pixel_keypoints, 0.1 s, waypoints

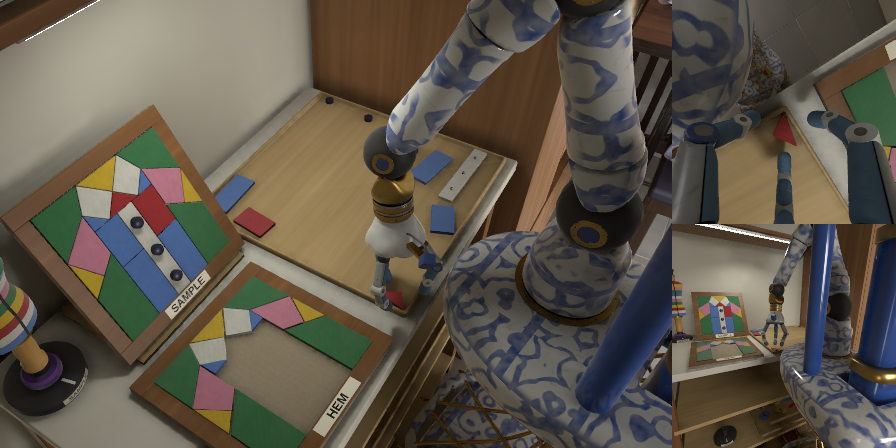R 103 104 987, 11 82 57, -99 5 12, 61, tips 0 -39 147, 33 19 147, -33 20 147. Base. Camera 845, -1 -68 -73

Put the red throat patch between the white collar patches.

R556504500584591501538595499t500501500i499499500m501499500 B500501501
